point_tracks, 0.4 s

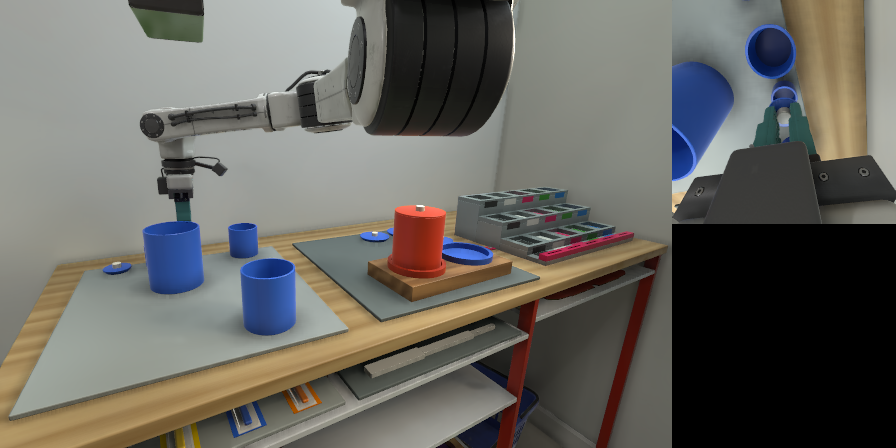R -351 5 810, -2 97 26, -36 -25 90, 16. Base. Camera 316, 2 -96 -26
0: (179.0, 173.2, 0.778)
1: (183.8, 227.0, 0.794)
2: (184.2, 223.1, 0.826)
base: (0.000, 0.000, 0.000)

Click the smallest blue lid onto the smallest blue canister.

0: (180.8, 179.6, 0.782)
1: (185.9, 232.0, 0.805)
2: (186.1, 229.6, 0.823)
